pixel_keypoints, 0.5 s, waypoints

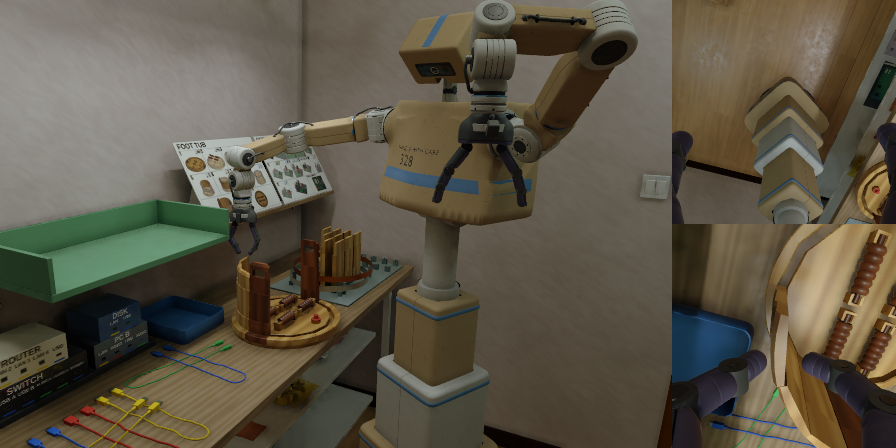R -303 88 1623, -1 97 24, 98 6 -21, 24, tips 0 -20 145, 0 20 146. L 258 -48 880, -2 97 24, -99 -5 11, 126, tips 0 75 146, 0 -74 147. Base. Camera 716, 2 -97 -24

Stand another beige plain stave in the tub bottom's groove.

R445459575439507578452510574t500498501i500501500 L648358501600455501683461501 B500500500
